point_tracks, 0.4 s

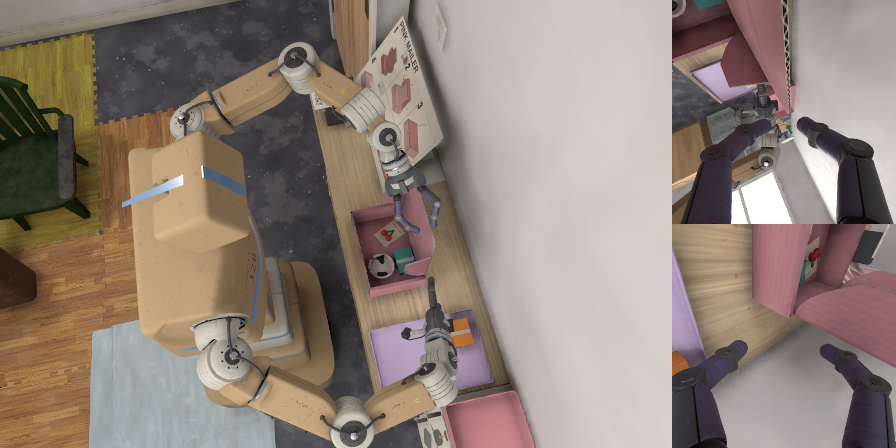R 257 184 1421, 11 -56 82, -27 -81 -52, 75, tips 0 -46 146, 0 46 146. L 205 2 1279, 43 83 34, 88 -32 -35, 26, tips 0 22 146, 0 -21 147. Base. Camera 1506, -5 -38 -92
0: (436.0, 327.0, 1.323)
1: (437.3, 307.2, 1.446)
2: (430.7, 279.9, 1.397)
3: (0.000, -0.046, 0.146)
4: (0.000, 0.046, 0.146)
10: (402.9, 179.5, 1.238)
11: (432.3, 220.7, 1.271)
12: (414.0, 226.9, 1.287)
13: (0.000, 0.022, 0.146)
14: (0.000, -0.021, 0.147)
base: (0.000, 0.000, 0.000)

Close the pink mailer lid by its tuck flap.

0: (436.1, 327.3, 1.324)
1: (437.5, 307.5, 1.447)
2: (431.3, 280.1, 1.397)
10: (403.4, 179.1, 1.239)
11: (433.9, 219.4, 1.272)
12: (415.7, 226.0, 1.288)
14: (0.000, -0.021, 0.146)
